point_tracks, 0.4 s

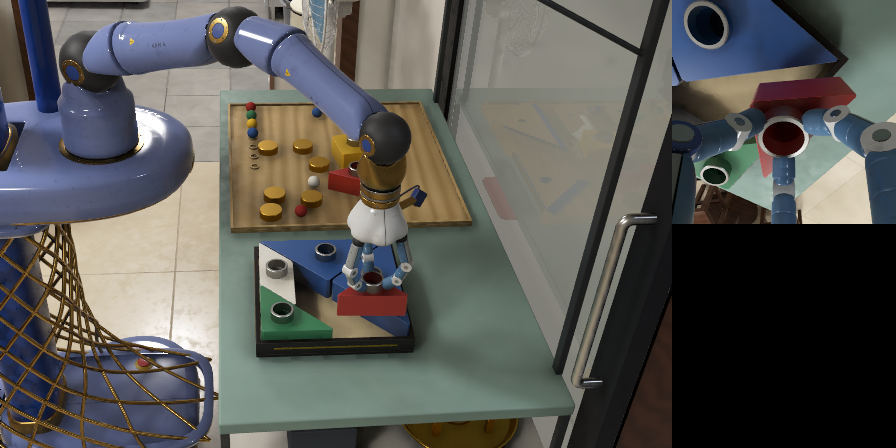R 58 85 1313, -4 82 57, 22 57 -79, 31, tips 0 -24 146, 20 12 146, -20 12 146. Base. Camera 1796, 5 -82 -58
0: (377.2, 214.0, 1.244)
1: (367.7, 266.8, 1.333)
2: (376.1, 286.8, 1.293)
3: (0.000, -0.024, 0.146)
4: (0.020, 0.012, 0.146)
5: (-0.020, 0.012, 0.146)
base: (0.000, 0.000, 0.000)

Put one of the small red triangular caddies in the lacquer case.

0: (377.4, 218.9, 1.248)
1: (368.8, 273.6, 1.332)
2: (375.7, 287.9, 1.304)
3: (0.000, -0.006, 0.138)
4: (-0.002, -0.002, 0.133)
5: (0.001, -0.001, 0.134)
